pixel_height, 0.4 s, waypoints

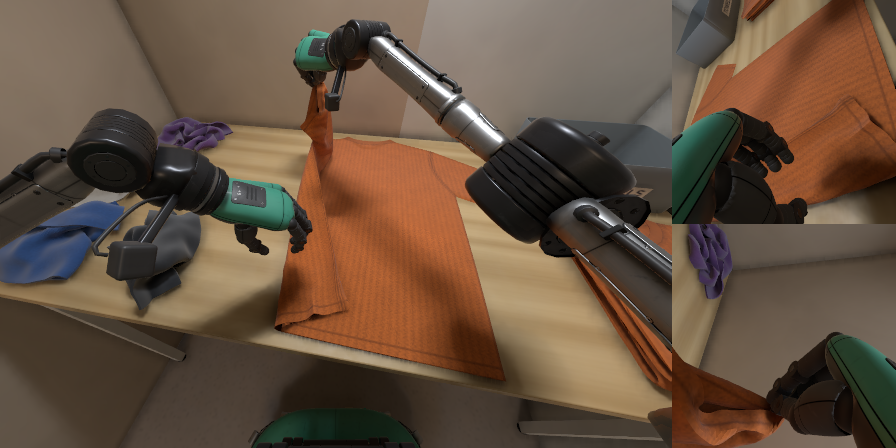R -52 174 633, 0 64 77, -92 -30 25, 0, tips 15 48 123, 22 52 126, 2 50 127, -12 47 122, -28 49 109. L -93 299 219, -3 99 15, -98 0 -20, 34, tips 15 -22 124, 21 -71 125, 4 -71 125, -12 -72 122, -28 -74 109. Base. Head 0 34. Camera 400, 0 74 67, 100 0 0

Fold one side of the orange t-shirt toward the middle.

R314080226t506539474i497474486m503485491r500501500l500501500 L306286067500507498501t500500500i500500500m500500500r500500500l500500500 B500500500
